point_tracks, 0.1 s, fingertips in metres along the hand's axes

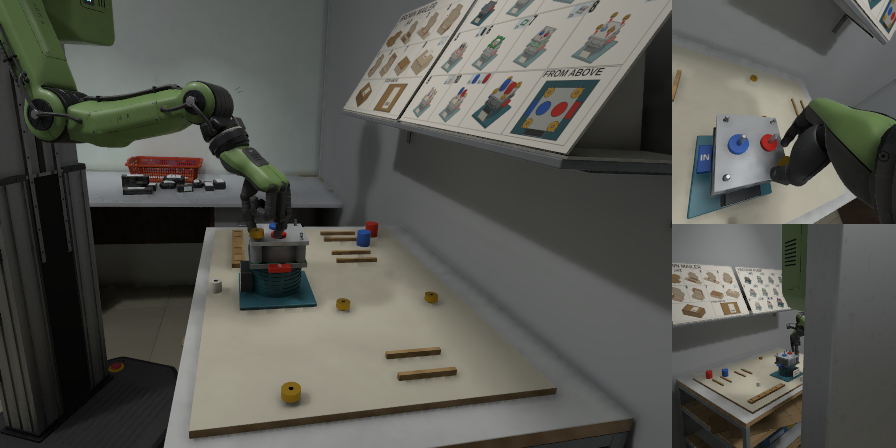R -120 6 705, -7 95 31, 92 18 -34, 20, tips 14 21 125, 15 69 126, 6 43 74, -10 40 66. Base. Camera 1193, 7 -95 -30
0: (266.0, 156.5, 0.668)
1: (254.7, 224.6, 0.712)
2: (274.9, 228.8, 0.698)
3 thumb: (0.014, 0.021, 0.125)
4 index: (0.015, 0.069, 0.126)
5 middle: (0.006, 0.043, 0.074)
6 ring: (-0.010, 0.040, 0.066)
base: (0.000, 0.000, 0.000)

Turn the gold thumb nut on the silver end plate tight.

0: (254.6, 155.7, 0.675)
1: (245.1, 223.3, 0.718)
2: (262.8, 227.0, 0.706)
3 thumb: (0.017, 0.025, 0.125)
4 index: (0.015, 0.070, 0.126)
6 ring: (-0.010, 0.040, 0.065)
